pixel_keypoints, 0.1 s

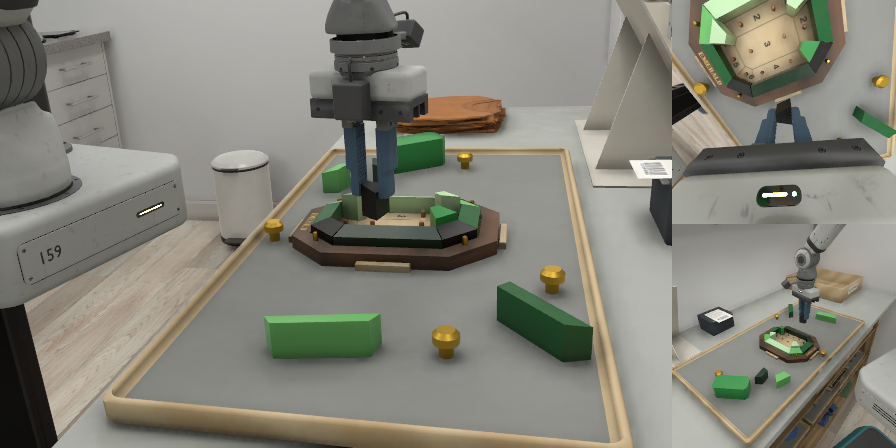R 39 -42 745, 7 93 35, 87 12 -48, 21. Camera 340, -7 -93 -35

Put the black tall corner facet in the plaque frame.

R523265520524430516536436522
